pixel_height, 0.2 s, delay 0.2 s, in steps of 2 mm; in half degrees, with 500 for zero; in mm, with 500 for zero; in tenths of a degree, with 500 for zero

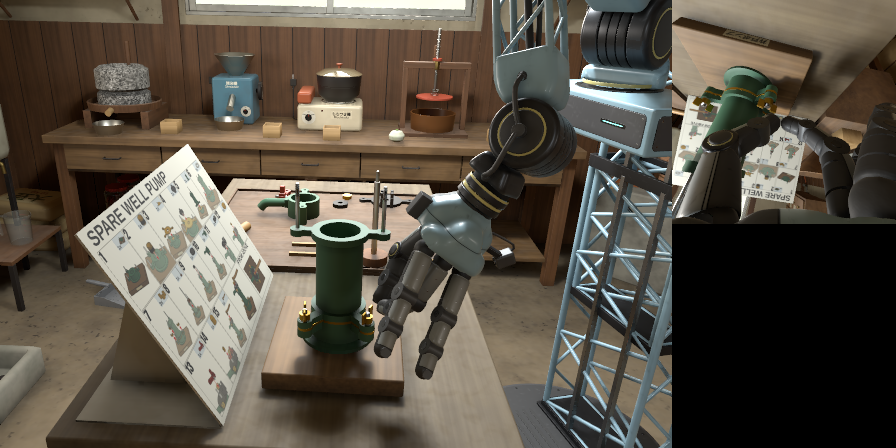R 77 374 654, -56 83 7, 6 12 -99, 0, tips 0 -17 174, 30 119 162, 0 6 174, -30 118 163. Base. Camera 1392, 1 37 93, 100 -2 0

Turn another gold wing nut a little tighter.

R375295507500500500514t500498502i500507495m500512504r500507493 B500500500
